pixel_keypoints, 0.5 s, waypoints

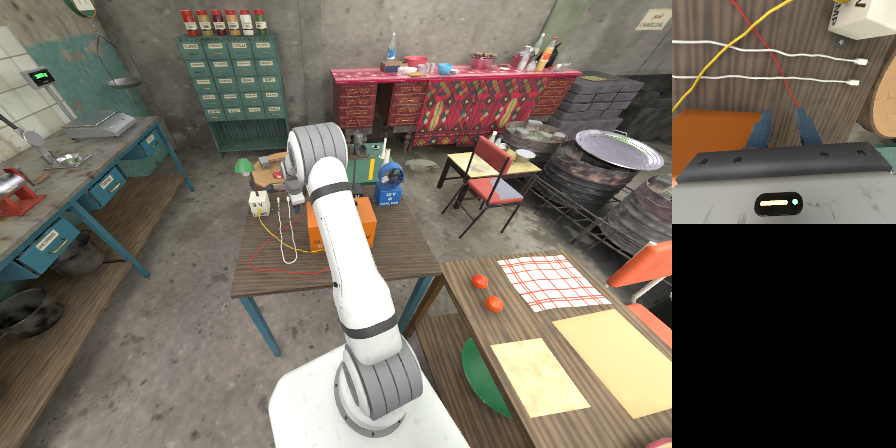R -170 -72 965, -11 51 86, -38 -82 44, 34. Base. Camera 757, 0 -71 -70

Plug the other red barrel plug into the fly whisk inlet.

R461435591470468578463459579 B500500500
